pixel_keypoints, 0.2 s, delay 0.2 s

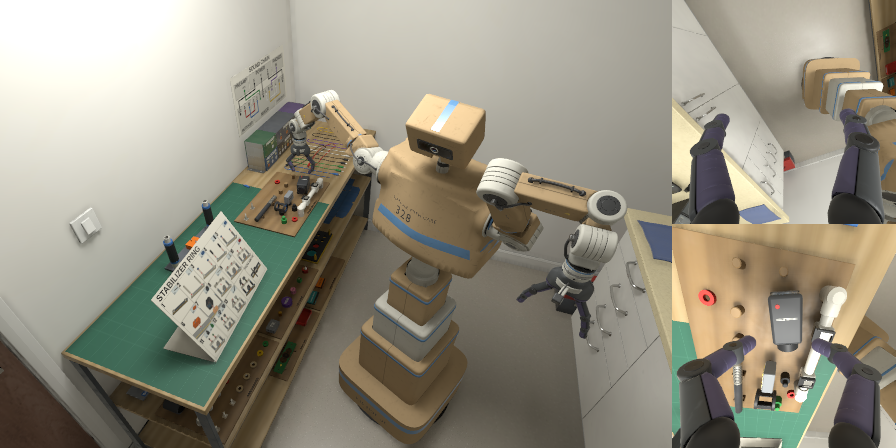R -165 -256 1910, -1 77 64, 97 15 -17, 64, tips 0 -40 141, 0 40 141. L 518 218 955, -1 76 65, -72 -45 52, 126, tips 0 75 146, 0 -74 147. Base. Camera 1164, 1 -76 -65

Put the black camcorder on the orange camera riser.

R466396515459428513475430516t500500500i500501500 L732584500 B500500500
